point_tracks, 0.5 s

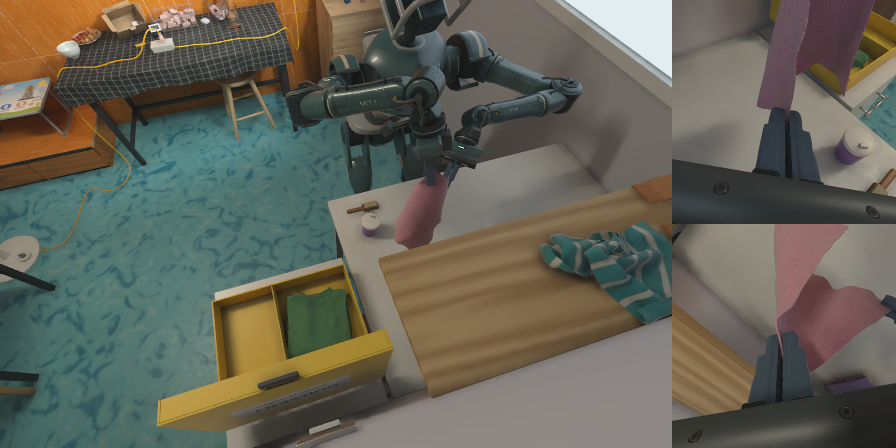R 218 -104 699, 26 70 66, 16 -71 69, 2. L 317 -116 881, -42 91 1, -85 -39 34, 2. Base. Camera 1730, -3 -50 -86
0: (426.8, 130.7, 0.620)
1: (429.9, 180.9, 0.692)
2: (429.4, 175.1, 0.707)
10: (461.9, 145.2, 0.880)
11: (440.8, 181.7, 0.885)
12: (448.2, 184.3, 0.877)
base: (0.000, 0.000, 0.000)

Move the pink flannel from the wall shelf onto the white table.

0: (423.1, 139.7, 0.650)
1: (435.4, 180.9, 0.726)
2: (434.1, 175.2, 0.739)
10: (486.8, 134.6, 0.860)
11: (461.0, 171.7, 0.894)
12: (467.4, 174.6, 0.885)
